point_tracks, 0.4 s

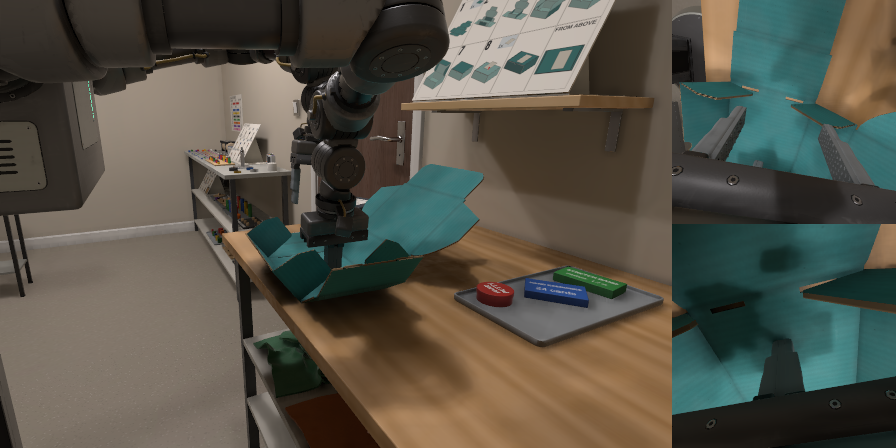R -7 94 742, -5 92 38, -92 10 -37, 0. L -46 -55 881, -10 97 21, 92 1 40, 80. Base. Camera 297, 0 -97 -26
0: (334.1, 213.0, 0.696)
1: (336.0, 273.2, 0.745)
2: (325.9, 274.9, 0.738)
10: (318.9, 141.6, 0.856)
11: (334.9, 198.3, 0.901)
12: (291.9, 196.8, 0.862)
base: (0.000, 0.000, 0.000)

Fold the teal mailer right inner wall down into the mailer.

0: (334.6, 218.8, 0.697)
1: (336.1, 278.4, 0.747)
2: (326.0, 280.1, 0.740)
10: (319.2, 142.4, 0.856)
11: (341.5, 199.1, 0.907)
12: (285.6, 197.4, 0.856)
